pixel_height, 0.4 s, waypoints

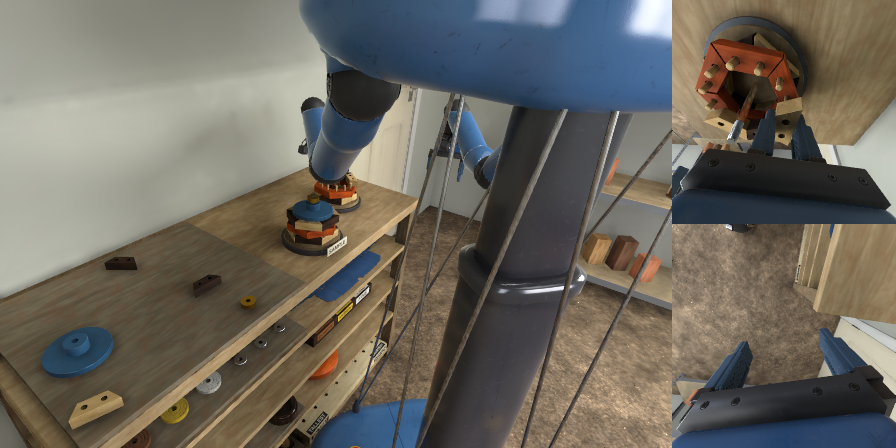R 405 513 1282, 0 100 0, -96 0 28, 94. L -9 508 1271, 20 95 22, -71 -1 70, 25. Base. Camera 613, 3 49 87, 100 -5 0

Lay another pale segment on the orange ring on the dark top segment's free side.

R443174100 L324173087500500500475 B500500500
